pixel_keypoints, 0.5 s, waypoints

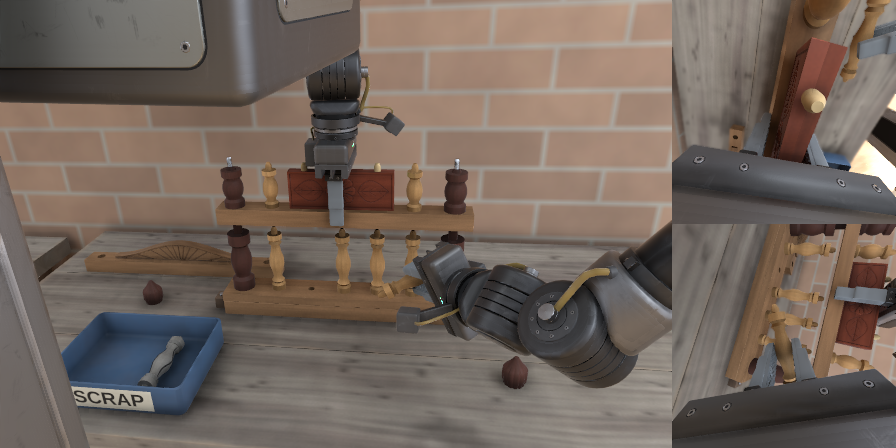R 114 77 741, -32 -6 94, -45 -87 -21, 22. L 5 -19 815, 4 91 41, -14 41 -90, 36. Camera 495, -4 -91 -41

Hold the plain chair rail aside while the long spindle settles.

R491597546492574542478572551 L497326479500447501501440462
